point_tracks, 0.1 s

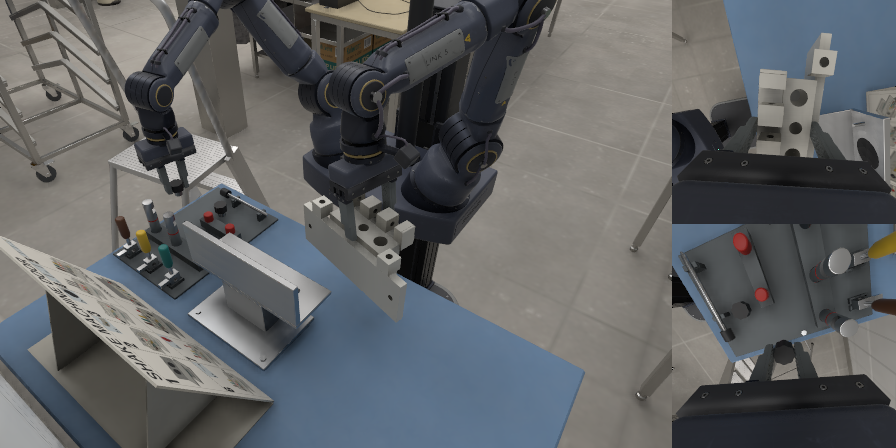R -361 -88 1041, 0 75 66, -77 42 -47, 29. L 57 -4 771, 11 83 54, -79 41 -46, 74. Base. Camera 710, 0 -75 -66
0: (162.0, 137.4, 0.962)
1: (185.3, 179.9, 1.053)
2: (165.1, 188.0, 1.030)
10: (363.5, 155.5, 0.706)
11: (347.5, 232.6, 0.750)
12: (390.0, 209.8, 0.793)
base: (0.000, 0.000, 0.000)

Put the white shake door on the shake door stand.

0: (162.1, 136.5, 0.961)
1: (178.4, 180.8, 1.047)
2: (171.9, 185.5, 1.033)
10: (336.7, 146.1, 0.723)
11: (327.0, 221.4, 0.768)
12: (361.8, 199.8, 0.811)
